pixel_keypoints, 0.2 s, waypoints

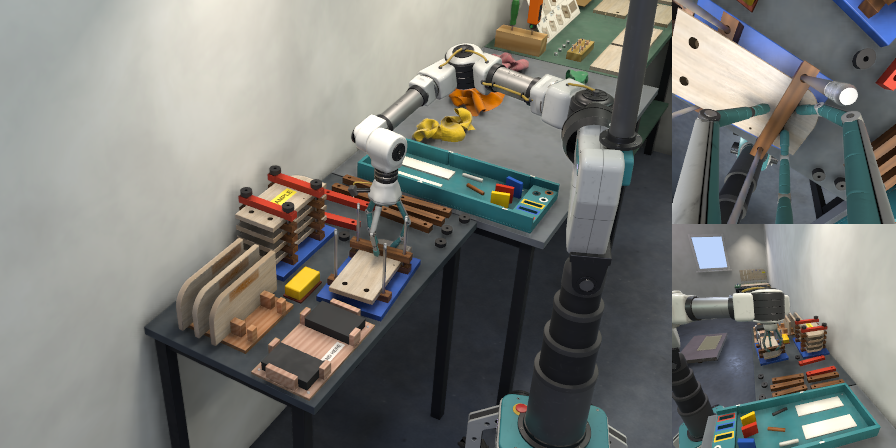R 120 59 2311, -2 85 53, 44 -47 77, 45, tips 0 -31 199, 23 15 199, -23 15 199. Base. Camera 1437, 0 -82 -57

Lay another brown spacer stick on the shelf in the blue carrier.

R547473500538542499550522501t500501500i502500501m498500501 B500500500
